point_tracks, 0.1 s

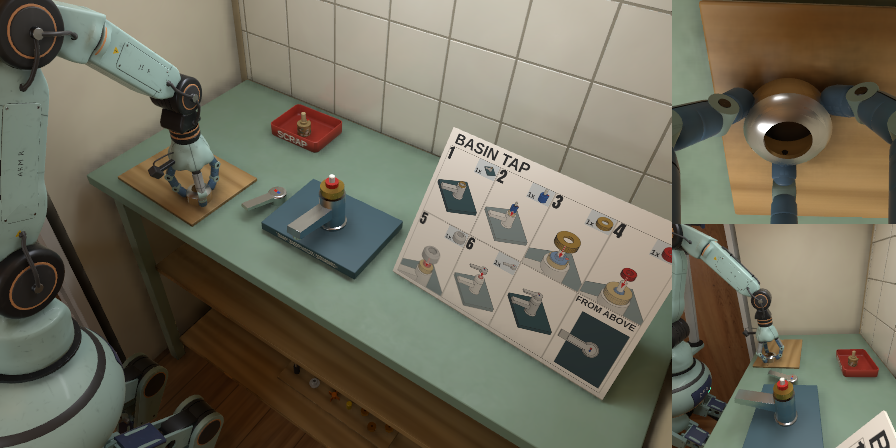R -302 -69 1216, 0 72 70, -40 -64 66, 49, tips 0 -30 146, 29 18 146, -29 17 146. Base. Camera 823, 0 -72 -69
0: (187.9, 147.5, 1.133)
1: (202.0, 201.1, 1.194)
2: (194.6, 182.5, 1.239)
3: (0.000, -0.030, 0.146)
4: (0.029, 0.018, 0.146)
5: (-0.029, 0.017, 0.146)
base: (0.000, 0.000, 0.000)

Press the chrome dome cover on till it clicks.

0: (187.9, 147.3, 1.133)
1: (201.1, 198.7, 1.199)
2: (195.4, 184.4, 1.233)
3: (0.000, 0.002, 0.130)
4: (-0.010, -0.006, 0.121)
5: (0.010, -0.006, 0.121)
